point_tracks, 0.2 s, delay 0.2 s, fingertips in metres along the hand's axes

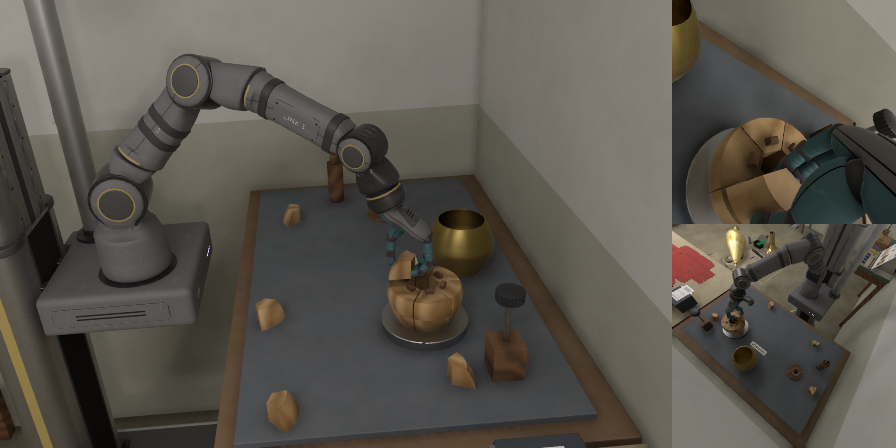R 117 68 1085, -14 84 52, 92 31 -25, 29, tips 14 17 105, 17 59 106, 3 59 105. Base. Camera 694, -5 -89 -46
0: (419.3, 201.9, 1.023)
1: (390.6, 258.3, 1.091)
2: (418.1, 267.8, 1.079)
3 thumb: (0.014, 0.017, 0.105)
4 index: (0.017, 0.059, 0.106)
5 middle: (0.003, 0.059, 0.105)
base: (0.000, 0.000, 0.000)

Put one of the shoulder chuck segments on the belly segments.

0: (419.4, 207.6, 1.027)
1: (394.9, 264.8, 1.094)
2: (413.9, 271.4, 1.085)
3 thumb: (0.014, 0.032, 0.102)
4 index: (0.017, 0.049, 0.103)
5 middle: (0.004, 0.053, 0.103)
